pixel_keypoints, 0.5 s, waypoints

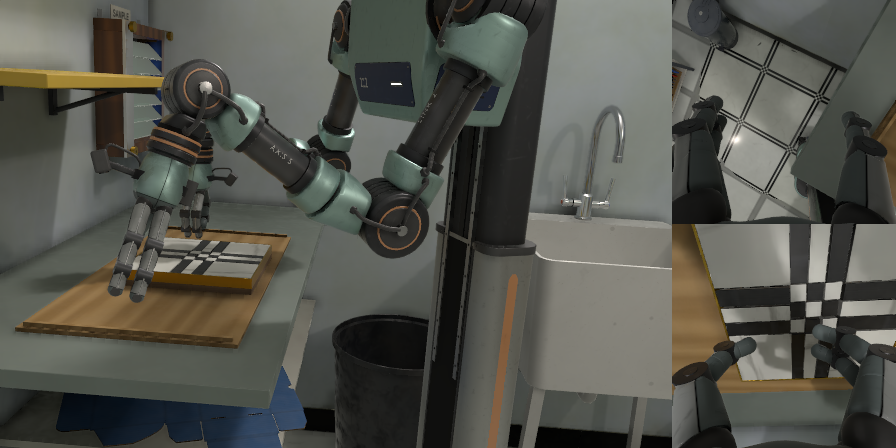R -296 13 1320, -6 97 22, -4 22 -97, 58, tips 0 -38 137, 12 37 138, -12 37 138. L -248 60 723, -34 94 -6, -37 -7 92, 126, tips 0 75 145, 12 -74 147, -12 -74 147. Base. Camera 410, 6 -97 -22

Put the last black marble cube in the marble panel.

R364418509369494511358507507t500499501i500500500m500501501 L326433501287562500294590500 B500500500
